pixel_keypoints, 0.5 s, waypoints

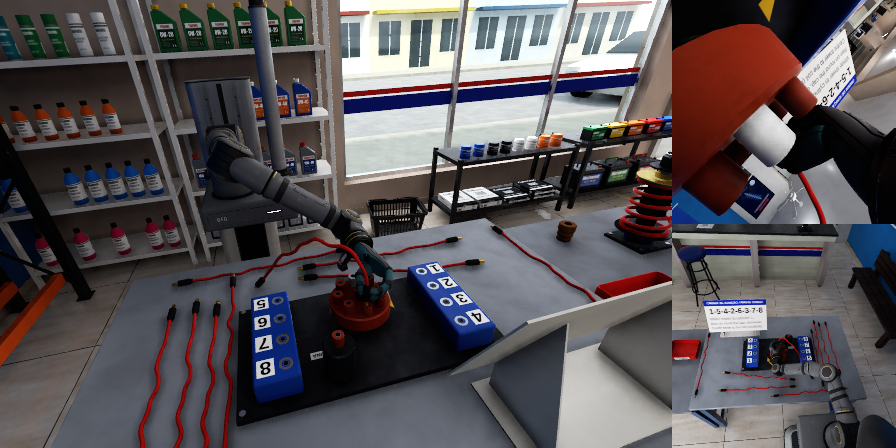R 61 131 613, -34 53 -77, 94 16 -30, 10, tips 13 27 104, 20 50 105, 4 49 105. Base. Camera 531, -5 -87 -48

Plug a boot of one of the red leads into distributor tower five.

R543552509524609509534610512t501525489i497484493m500492496 B500500500
